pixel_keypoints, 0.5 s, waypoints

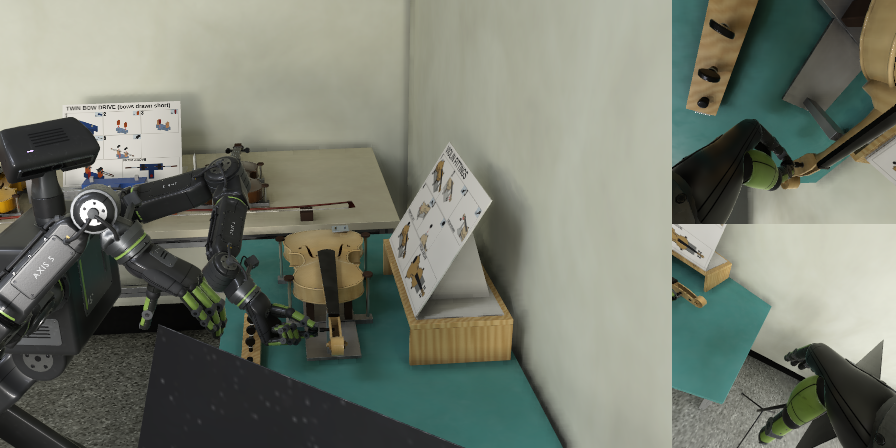R -238 153 1231, 2 92 38, 100 1 -8, 96, tips 15 -12 123, 21 106 124, 4 106 125, -13 107 122, -28 104 102. L -51 219 1644, 95 15 -26, 4 -92 -39, 0, tips 15 -38 125, 16 -54 126, 6 -45 63, -10 -43 56, -22 -42 51. Base. Camera 931, -2 -93 -38

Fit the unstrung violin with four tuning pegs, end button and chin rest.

R339541500310645500383647500 L424641501478649500478661500t503486496i502514495m500500500r500500500l501500500 B500500500
